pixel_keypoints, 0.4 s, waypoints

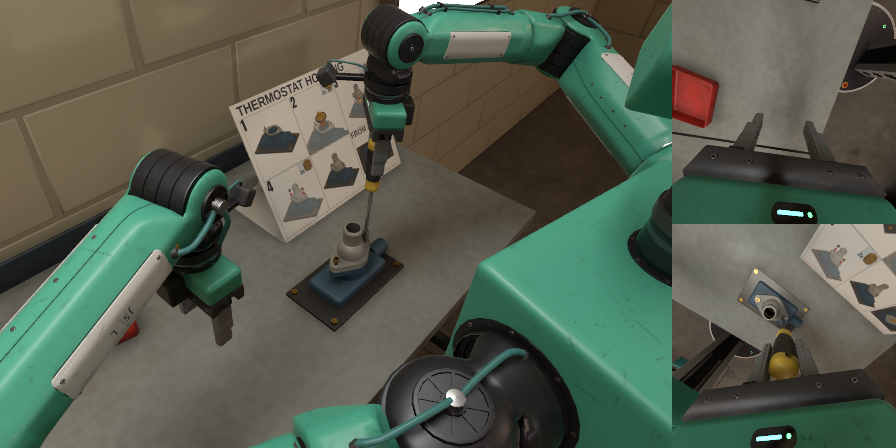R 66 -105 817, -7 74 67, -9 -68 73, 33. L -166 120 621, -7 73 68, 76 48 -44, 60. Base. Camera 738, 6 -74 -67

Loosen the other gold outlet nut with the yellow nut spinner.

R548307501542424492536387509 L357543500 B500500500
